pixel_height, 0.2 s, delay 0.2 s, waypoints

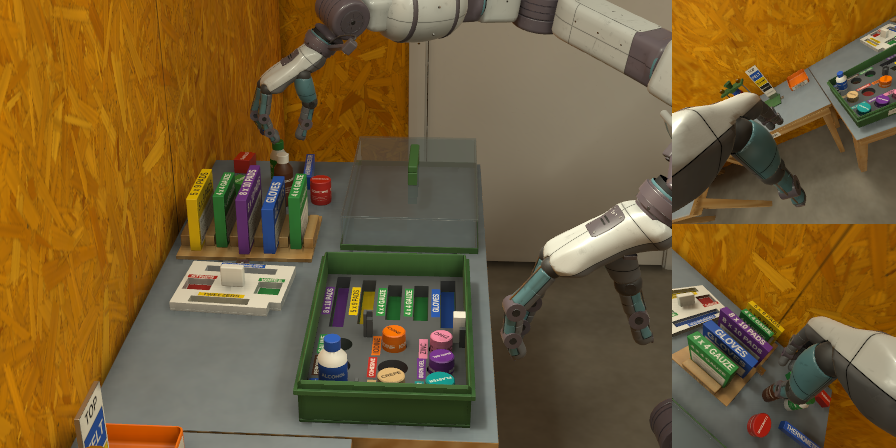R -111 744 1933, 0 100 0, -99 0 -13, 29, tips 21 33 153, 30 83 154, 6 83 154. L 256 640 1019, 0 100 0, 100 0 5, 119, tips 21 14 152, 30 -130 154, 6 -130 154. Base. Camera 913, -1 44 90, 100 2 0

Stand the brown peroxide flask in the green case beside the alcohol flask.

R283130161500500500499t500500500i500500500m500500500 L578333273 B500500500
